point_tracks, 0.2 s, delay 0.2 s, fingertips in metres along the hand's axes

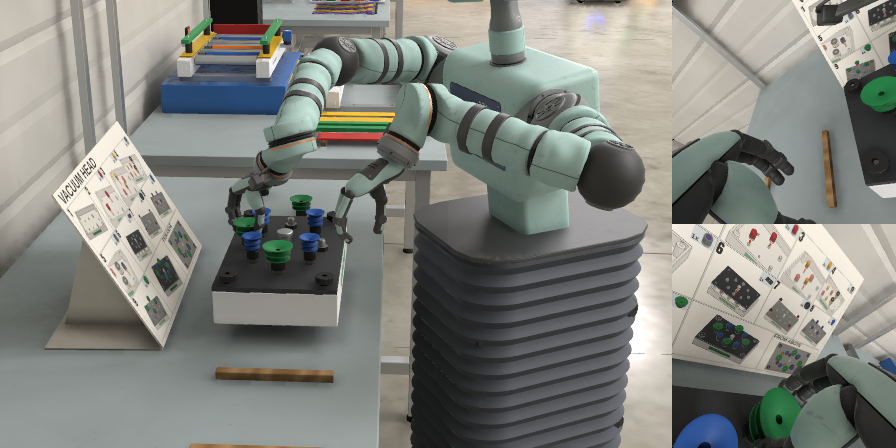R -153 6 1638, 0 93 38, -73 -26 63, 32, tips 13 15 104, 21 60 105, 4 60 105. L 39 10 1422, 0 93 37, 85 -19 49, 43, tips 13 -11 104, 20 -67 105, 5 -67 105. Base. Camera 750, 0 -93 -37
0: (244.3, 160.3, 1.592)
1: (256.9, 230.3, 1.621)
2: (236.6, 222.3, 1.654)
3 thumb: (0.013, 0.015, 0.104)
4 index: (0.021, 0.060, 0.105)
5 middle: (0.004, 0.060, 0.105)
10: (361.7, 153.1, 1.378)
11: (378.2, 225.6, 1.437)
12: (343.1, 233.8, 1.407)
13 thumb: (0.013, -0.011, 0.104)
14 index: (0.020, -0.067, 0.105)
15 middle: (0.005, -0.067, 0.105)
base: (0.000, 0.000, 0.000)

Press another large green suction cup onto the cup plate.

0: (244.5, 158.4, 1.593)
1: (258.4, 229.0, 1.619)
2: (236.0, 220.4, 1.656)
3 thumb: (0.013, 0.012, 0.104)
4 index: (0.021, 0.063, 0.105)
5 middle: (0.004, 0.063, 0.106)
10: (362.1, 152.9, 1.378)
11: (378.7, 225.4, 1.438)
12: (343.5, 233.6, 1.407)
13 thumb: (0.012, -0.012, 0.104)
15 middle: (0.005, -0.068, 0.105)
